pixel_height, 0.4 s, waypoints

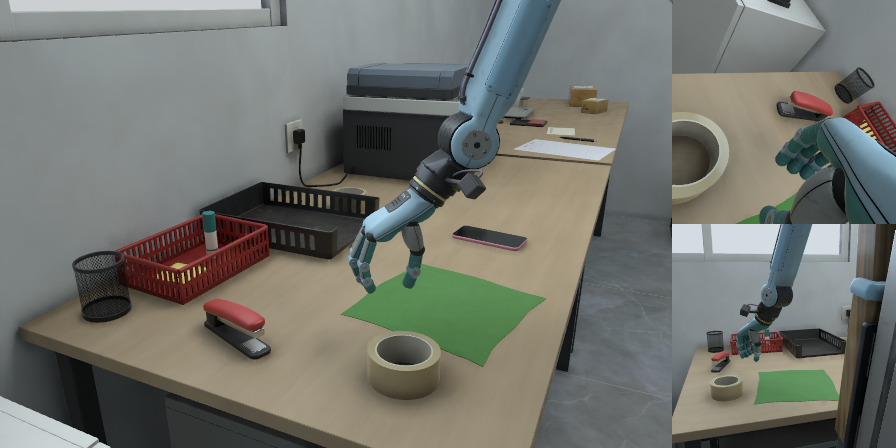R 72 382 784, -1 100 0, -99 -1 -13, 42, tips 15 18 124, 21 76 125, 4 76 125, -13 76 121, -28 78 109. Camera 483, -1 35 94, 100 2 0

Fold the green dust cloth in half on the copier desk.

R407243106500501500505t500497500i500502500m500503500r500502500l500502500
